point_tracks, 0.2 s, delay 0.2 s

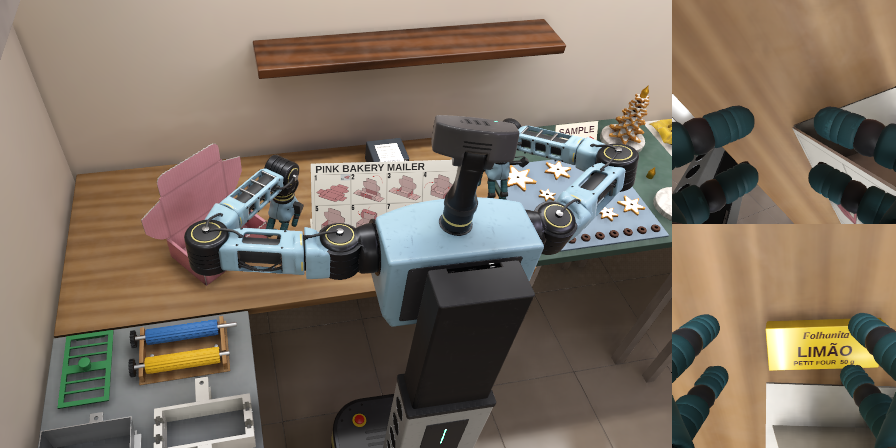R 458 -96 1796, -3 68 73, 13 73 -67, 75, tips 19 -45 131, 19 46 131, -19 45 131, -19 -45 131. L -139 21 1632, -3 68 73, 35 -68 65, 28, tips 19 22 109, 19 -22 109, -19 -22 109, -19 22 109. Base. Camera 1351, 3 -68 -73
0: (497.0, 160.8, 1.709)
1: (483.2, 180.4, 1.828)
2: (492.9, 202.3, 1.765)
3: (0.019, -0.045, 0.131)
4: (0.019, 0.046, 0.131)
5: (-0.019, 0.045, 0.131)
6: (-0.019, -0.045, 0.131)
10: (282.2, 199.5, 1.544)
11: (287.5, 224.7, 1.647)
12: (280.3, 237.0, 1.616)
13: (0.019, 0.022, 0.109)
14: (0.019, -0.022, 0.109)
15: (-0.019, -0.022, 0.109)
16: (-0.019, 0.022, 0.109)
base: (0.000, 0.000, 0.000)

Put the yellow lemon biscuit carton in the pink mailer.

0: (493.7, 168.9, 1.709)
1: (473.2, 190.6, 1.820)
2: (497.1, 207.2, 1.773)
3: (0.019, -0.044, 0.131)
4: (0.019, 0.044, 0.131)
5: (-0.019, 0.044, 0.131)
6: (-0.019, -0.044, 0.131)
10: (282.1, 199.4, 1.544)
11: (287.4, 224.8, 1.648)
12: (280.3, 236.9, 1.617)
15: (-0.019, -0.023, 0.108)
16: (-0.019, 0.023, 0.109)
